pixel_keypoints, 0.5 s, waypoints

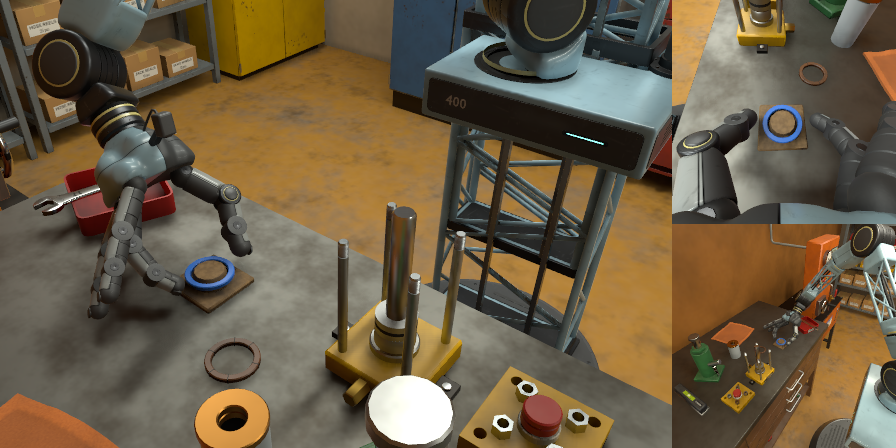R -157 41 732, 56 83 -8, -69 41 -60, 73, tips 0 -49 176, 30 124 157, 0 47 178, -30 125 157. Base. Camera 1398, 0 -81 -58

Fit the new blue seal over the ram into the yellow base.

R316440510400537512335590509t500499500i500500500m500500500r500501501 B500500500
